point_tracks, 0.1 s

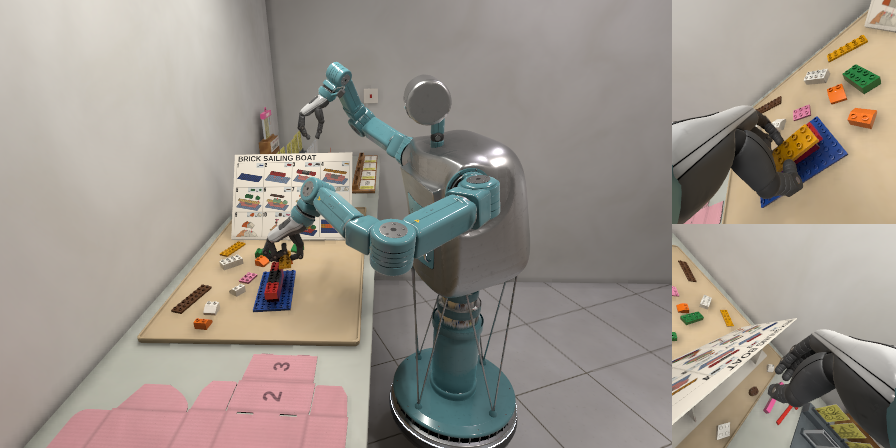R -83 -315 1479, 6 92 40, -100 7 -1, 16, tips 15 31 124, 21 63 125, 4 62 125. L -138 105 1135, 6 92 40, 99 -10 7, 16, tips 17 -25 107, 18 -67 108, 6 -45 63. Base. Camera 617, -5 -92 -40
0: (308.9, 99.4, 1.431)
1: (316.7, 134.0, 1.479)
2: (306.5, 134.7, 1.479)
3: (0.015, 0.031, 0.124)
4: (0.021, 0.063, 0.125)
5: (0.004, 0.062, 0.125)
10: (279.1, 221.0, 1.088)
11: (290.8, 260.7, 1.137)
12: (277.7, 262.1, 1.134)
13: (0.017, -0.025, 0.107)
14: (0.018, -0.067, 0.108)
15: (0.006, -0.045, 0.063)
base: (0.000, 0.000, 0.000)

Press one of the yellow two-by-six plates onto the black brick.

0: (308.9, 99.4, 1.431)
1: (316.8, 134.0, 1.479)
2: (306.5, 134.7, 1.478)
5: (0.004, 0.063, 0.125)
10: (271.3, 219.5, 1.102)
11: (279.9, 259.2, 1.150)
12: (272.5, 259.7, 1.150)
13: (0.018, -0.036, 0.103)
14: (0.019, -0.056, 0.103)
